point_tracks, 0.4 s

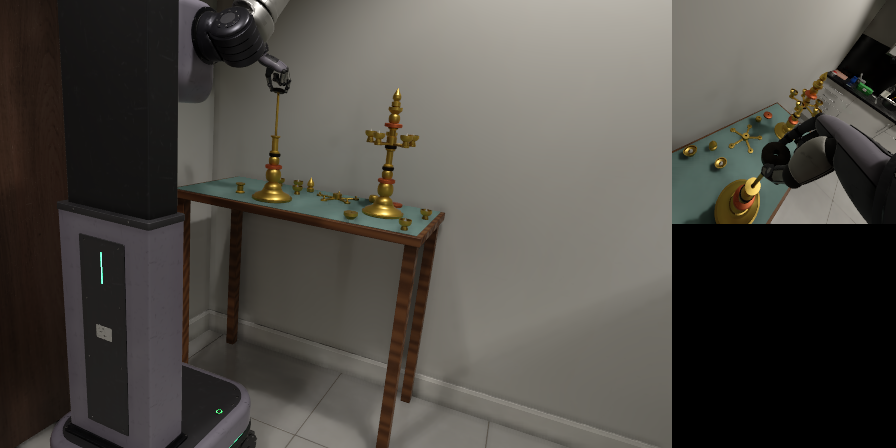R -182 -431 1434, -3 79 61, 99 13 -11, 20, tips 13 17 104, 12 61 105, 6 38 53, -8 36 47. Base. Camera 1089, 10 -96 -25
0: (276.3, 49.4, 1.360)
1: (272.0, 87.4, 1.436)
2: (284.2, 88.6, 1.432)
3: (0.013, 0.017, 0.104)
4: (0.012, 0.061, 0.105)
5: (0.006, 0.038, 0.053)
6: (-0.008, 0.036, 0.047)
base: (0.000, 0.000, 0.000)

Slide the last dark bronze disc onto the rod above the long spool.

0: (274.9, 74.6, 1.379)
1: (272.9, 111.0, 1.454)
2: (280.5, 111.8, 1.451)
3: (0.015, 0.033, 0.100)
4: (0.015, 0.044, 0.101)
